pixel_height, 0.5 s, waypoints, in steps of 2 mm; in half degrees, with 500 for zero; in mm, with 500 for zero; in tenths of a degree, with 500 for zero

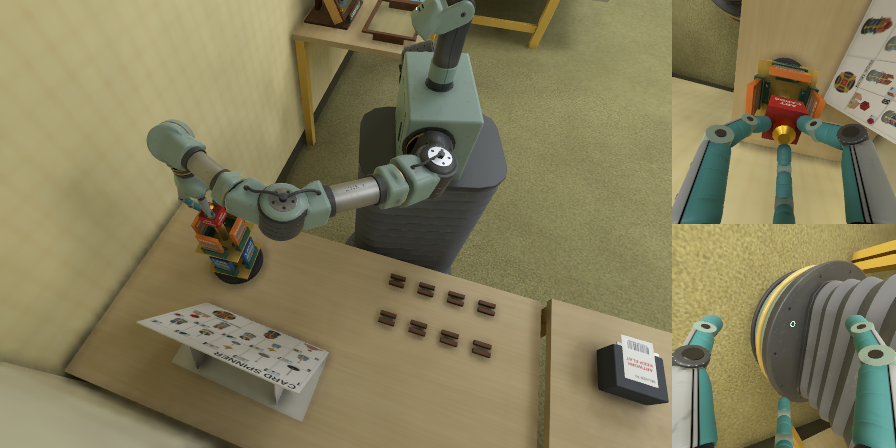R 373 1413 1062, 9 87 -48, -48 -39 -79, 142, tips 0 -82 147, 71 41 147, -71 41 147. L -347 757 535, 0 100 0, 45 0 -89, 35, tips 0 26 146, 22 -13 147, -22 -13 147. Base. Camera 1820, -1 85 53, 100 1 0

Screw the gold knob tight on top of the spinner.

R413194204m500500500 L207206532500455500499t500500500i500500500m500500500 B499500500
